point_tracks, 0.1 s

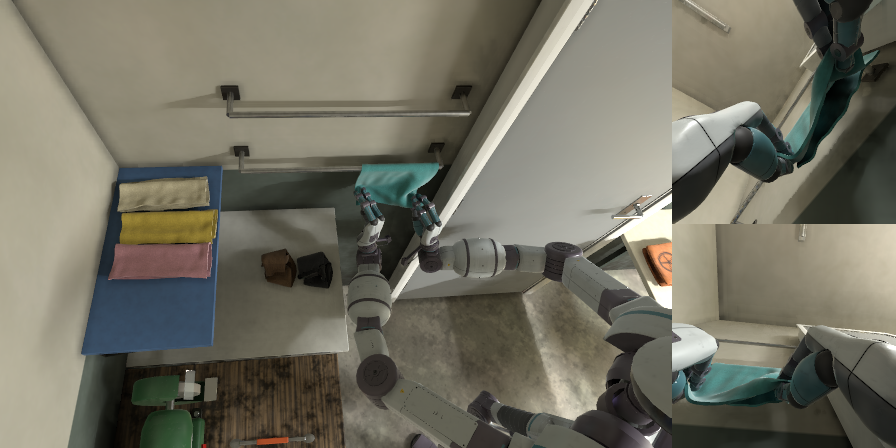R 260 -75 1315, -44 -89 -8, 33 -8 -94, 0, tips 20 44 154, 27 62 154, 6 59 154. L 81 -94 1300, -40 -91 -5, -30 8 95, 0, tips 22 -45 154, 33 -63 155, 6 -59 154. Base. Camera 2227, 8 -48 -87
0: (430.2, 232.6, 1.325)
1: (413.0, 200.4, 1.324)
2: (416.2, 199.5, 1.306)
3: (0.020, 0.044, 0.154)
4: (0.027, 0.062, 0.154)
5: (0.006, 0.059, 0.154)
10: (374.8, 227.8, 1.306)
11: (359.0, 194.4, 1.310)
12: (361.2, 193.5, 1.291)
13: (0.022, -0.045, 0.154)
14: (0.033, -0.063, 0.155)
15: (0.006, -0.059, 0.154)
base: (0.000, 0.000, 0.000)

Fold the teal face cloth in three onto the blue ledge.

0: (430.2, 232.6, 1.324)
1: (413.0, 200.4, 1.324)
2: (416.2, 199.5, 1.305)
3: (0.024, 0.074, 0.143)
4: (0.029, 0.042, 0.147)
5: (0.007, 0.051, 0.150)
10: (374.7, 228.1, 1.308)
11: (358.9, 194.7, 1.311)
12: (361.1, 193.8, 1.292)
13: (0.024, -0.077, 0.141)
14: (0.028, -0.043, 0.146)
15: (0.007, -0.052, 0.150)
